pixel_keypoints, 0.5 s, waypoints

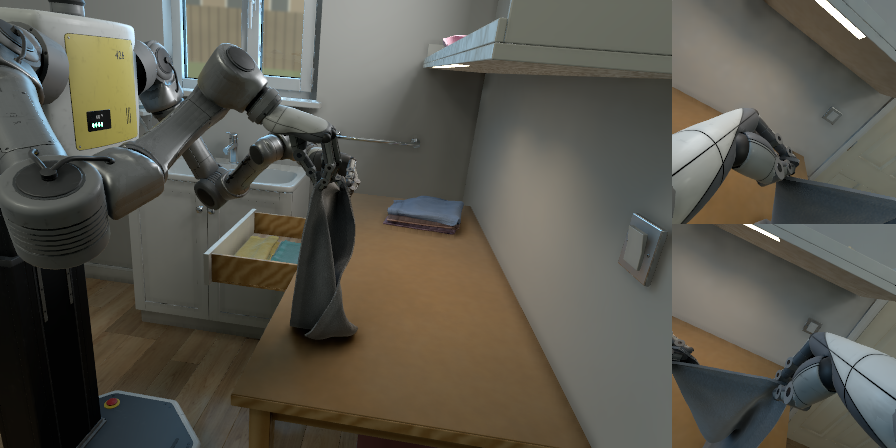R -26 -82 817, 18 85 49, 97 -8 -22, 0, tips 17 41 135, 26 54 136, 9 54 136, -12 51 132. L 22 -86 1015, 18 67 -72, -97 0 -24, 0, tips 17 -43 134, 26 -54 136, 3 -51 135, -12 -51 131. Base. Camera 1363, 8 -94 -33

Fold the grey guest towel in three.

R481266510487371493500369492t505536483i493480490m496489493r500500500 L503399491509443490517443490t504466483i494520490m503510494r500499500 B500500500
